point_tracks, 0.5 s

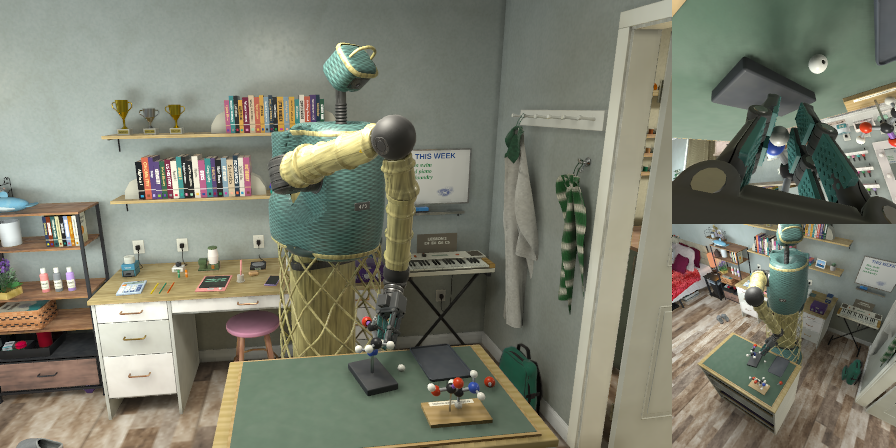R 147 347 1371, -21 83 -52, 76 -20 -62, 20. Camera 769, -1 -97 -25
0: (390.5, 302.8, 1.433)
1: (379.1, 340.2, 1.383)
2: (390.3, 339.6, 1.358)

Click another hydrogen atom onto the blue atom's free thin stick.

0: (390.0, 303.5, 1.428)
1: (381.1, 340.7, 1.370)
2: (386.7, 340.4, 1.358)
